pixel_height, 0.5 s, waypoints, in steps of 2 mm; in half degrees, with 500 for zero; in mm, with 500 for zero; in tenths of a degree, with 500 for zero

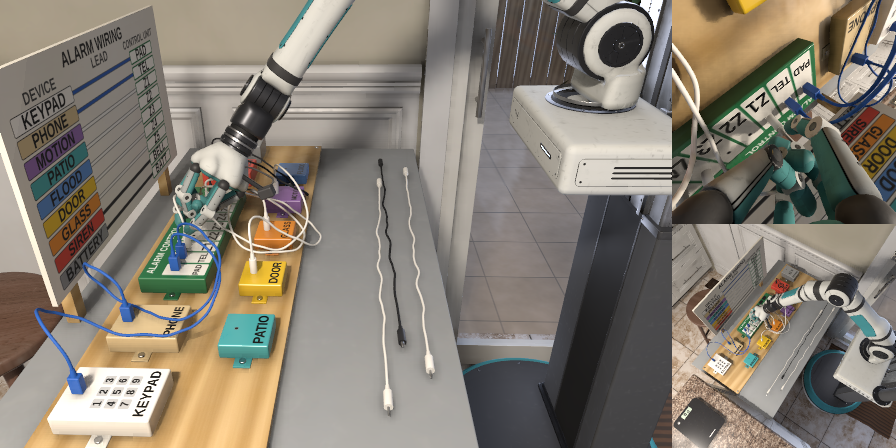R -258 452 812, -54 75 -39, -82 -58 2, 22, tips 0 32 88, 14 -5 147, -5 -9 126, -8 12 147, 18 5 103. Base. Camera 1377, -1 49 87, 100 1 0

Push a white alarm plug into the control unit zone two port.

R229156512515488496504t500496512i500500500m493492485r500500500l502502490
